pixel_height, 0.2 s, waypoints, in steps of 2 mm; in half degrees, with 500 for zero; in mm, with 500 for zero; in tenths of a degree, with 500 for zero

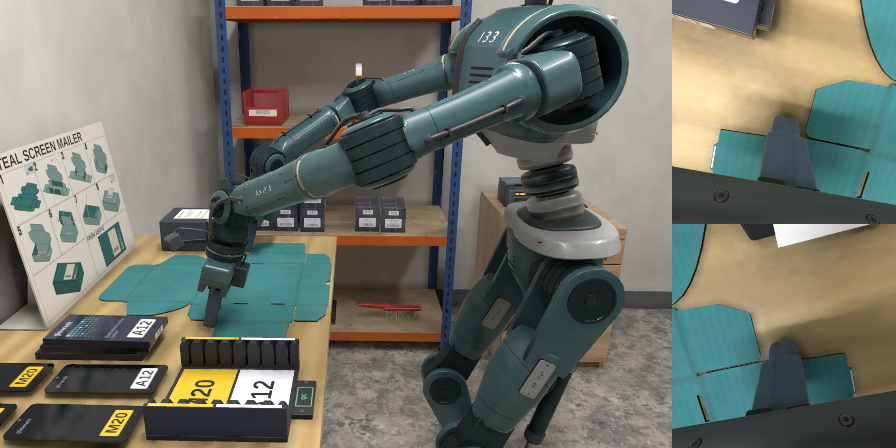R -208 458 1273, -26 97 1, 3 0 100, 0. L -217 458 898, -25 97 0, 2 1 100, 0. Base. Camera 1252, 0 30 95, 100 0 0

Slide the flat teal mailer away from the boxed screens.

R264244396500500499500 L233317396500500500500 B500500500
